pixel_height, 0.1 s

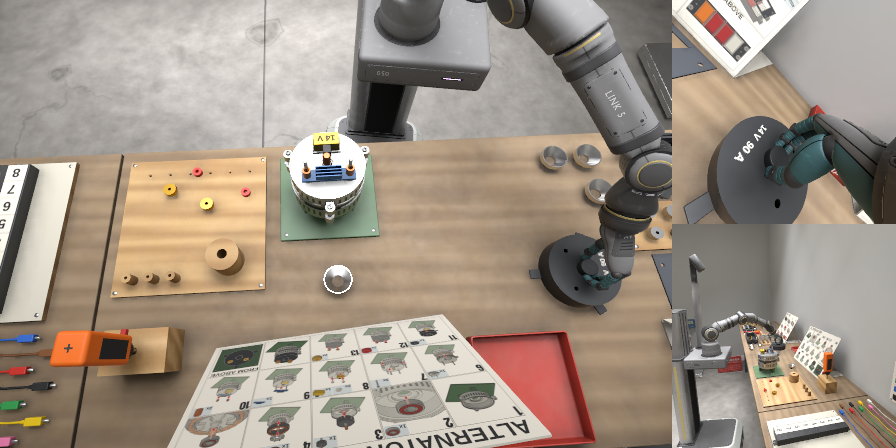R 474 631 150, 0 100 0, 3 0 -100, 24, tips 13 21 105, 20 57 105, 5 58 105. Base. Camera 674, 1 94 35, 100 -1 0

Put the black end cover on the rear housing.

R590258080500492500486t502521493i498489497m500491497 B500500500
